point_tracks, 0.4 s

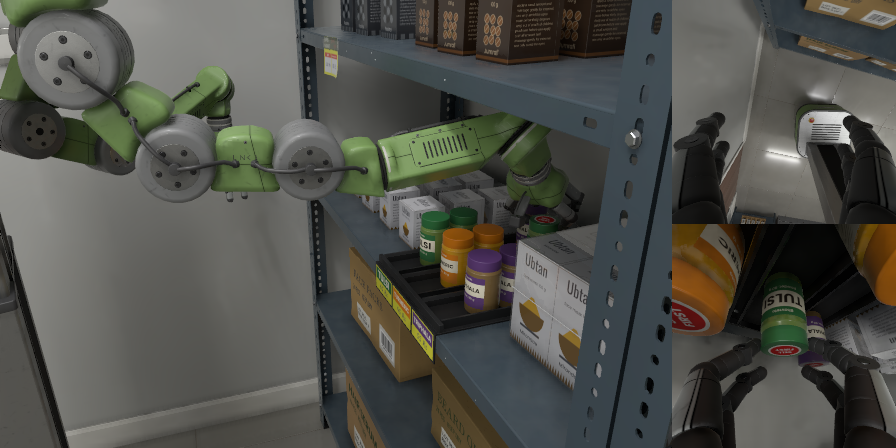R 379 -20 1017, 46 43 77, -78 -22 59, 48, tips 19 -31 147, 18 33 147, -18 28 147, -18 -29 146. L -275 -93 1437, 4 92 39, 49 32 -81, 126, tips 18 74 147, 18 -74 147, -18 -74 147, -18 74 147. Base. Camera 496, -4 -92 -39
0: (534.2, 179.0, 0.924)
1: (566.3, 216.0, 0.997)
2: (528.5, 208.2, 1.037)
3: (0.019, -0.031, 0.147)
4: (0.018, 0.033, 0.147)
5: (-0.018, 0.028, 0.147)
6: (-0.018, -0.029, 0.146)
10: (220.6, 139.7, 1.390)
11: (236.0, 194.3, 1.377)
12: (216.9, 178.7, 1.496)
13: (0.018, 0.074, 0.147)
14: (0.018, -0.074, 0.147)
15: (-0.018, -0.074, 0.147)
16: (-0.018, 0.074, 0.147)
base: (0.000, 0.000, 0.000)

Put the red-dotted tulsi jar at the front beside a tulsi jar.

0: (533.6, 179.8, 0.924)
1: (560.4, 216.2, 1.002)
2: (532.7, 210.5, 1.032)
3: (0.019, 0.006, 0.130)
4: (0.018, -0.021, 0.118)
5: (-0.018, -0.020, 0.120)
6: (-0.018, 0.019, 0.121)
10: (220.3, 139.6, 1.390)
11: (235.8, 194.2, 1.377)
12: (216.6, 178.7, 1.496)
